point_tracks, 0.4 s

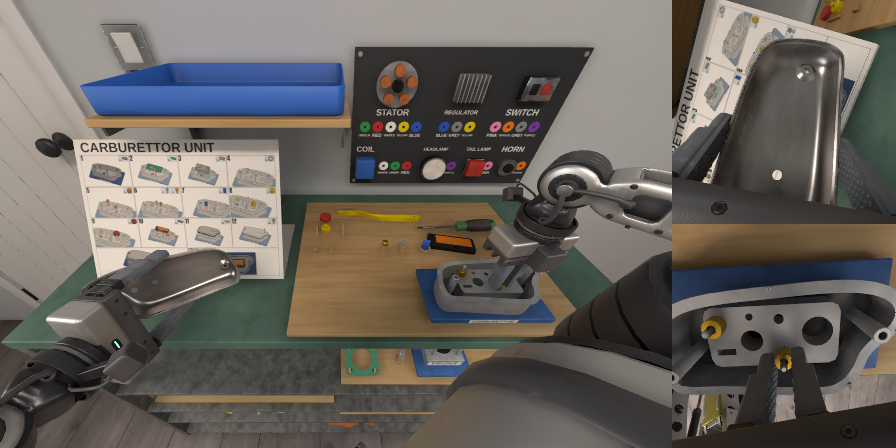R 303 103 443, 0 77 64, 98 -11 14, 14. L -258 93 380, 18 -46 87, 11 89 45, 89. Base. Head -33 40. Camera 451, 0 -77 -64
0: (535.6, 229.9, 0.366)
1: (492.1, 280.4, 0.441)
2: (508.7, 277.8, 0.445)
10: (88.6, 353.3, 0.276)
11: (183.9, 307.6, 0.404)
12: (154.7, 253.4, 0.355)
base: (0.000, 0.000, 0.000)
head: (-0.575, 0.698)

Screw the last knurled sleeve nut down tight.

0: (535.3, 229.9, 0.366)
1: (491.8, 274.4, 0.451)
2: (509.5, 283.9, 0.435)
10: (88.5, 353.4, 0.275)
11: (182.7, 305.3, 0.402)
12: (156.0, 256.1, 0.357)
